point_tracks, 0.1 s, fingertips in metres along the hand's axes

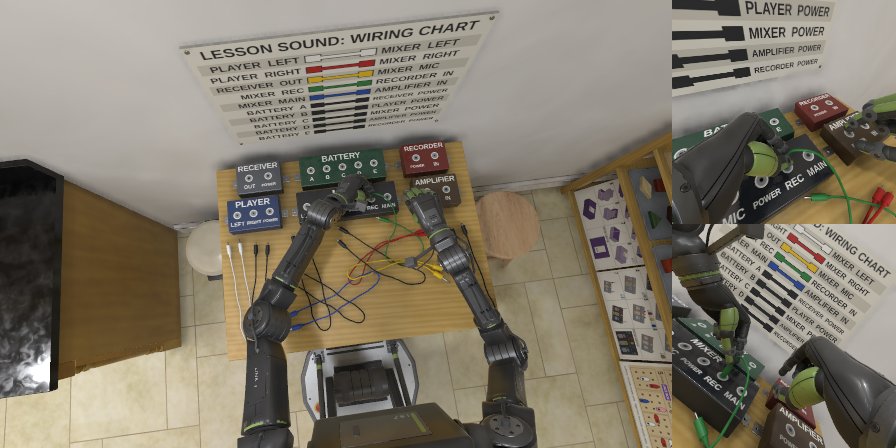R 203 -72 1047, -24 -39 89, -28 -85 -45, 6, tips 15 32 124, 15 62 126, 6 43 74, -10 40 66, -22 39 60. L 104 -89 1096, 62 19 76, -5 98 -20, 0, tips 14 -40 125, 17 -53 126, 6 -44 68, -10 -41 60, -22 -41 54. Base. Camera 1965, 0 -21 -98
0: (426.1, 213.2, 0.940)
1: (407.5, 201.6, 1.053)
2: (405.7, 193.6, 1.041)
3 thumb: (0.015, 0.032, 0.124)
4 index: (0.015, 0.062, 0.126)
5 middle: (0.006, 0.043, 0.074)
6 ring: (-0.010, 0.040, 0.066)
7 little: (-0.022, 0.039, 0.060)
10: (346.0, 181.9, 1.005)
11: (370.1, 196.3, 1.094)
12: (370.3, 189.8, 1.098)
13 thumb: (0.014, -0.040, 0.125)
14 index: (0.017, -0.053, 0.126)
15 middle: (0.006, -0.044, 0.068)
16 ring: (-0.010, -0.041, 0.060)
17 little: (-0.022, -0.041, 0.054)
base: (0.000, 0.000, 0.000)

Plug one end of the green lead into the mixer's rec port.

0: (426.0, 212.8, 0.941)
1: (407.4, 201.3, 1.054)
2: (405.7, 193.3, 1.042)
4 index: (0.016, 0.061, 0.125)
7 little: (-0.021, 0.039, 0.060)
10: (346.1, 183.7, 1.019)
11: (369.4, 198.2, 1.109)
12: (369.6, 191.9, 1.113)
13 thumb: (0.015, -0.052, 0.122)
14 index: (0.018, -0.040, 0.121)
17 little: (-0.021, -0.041, 0.054)
